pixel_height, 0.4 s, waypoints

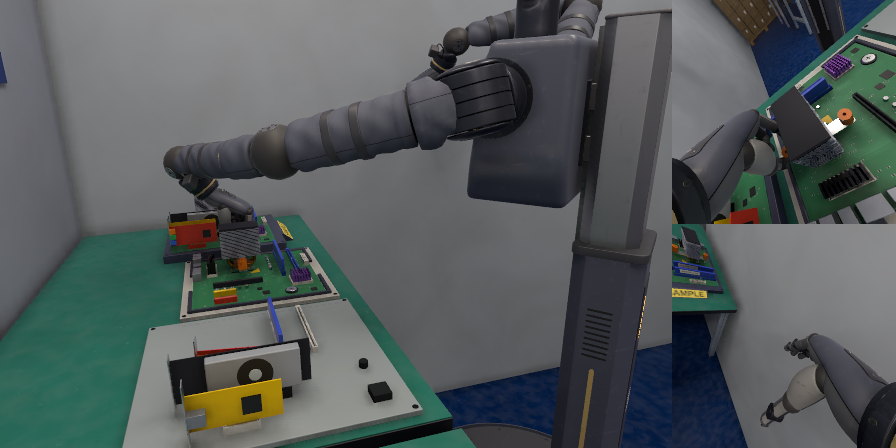R 240 95 1416, 0 100 0, -80 0 60, 96, tips 15 -12 123, 21 106 124, 4 106 125, -13 107 122, -28 104 102. L -236 346 1024, 0 100 1, -97 0 -25, 1, tips 2 -35 125, 30 -57 126, 7 -45 69, -10 -41 62, -22 -41 56. Base. Camera 388, -1 29 96, 100 3 0

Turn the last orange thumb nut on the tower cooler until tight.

R417114293 L238243042499499500508t515505499i486495500m500500499r500500499l500500500 B500500500
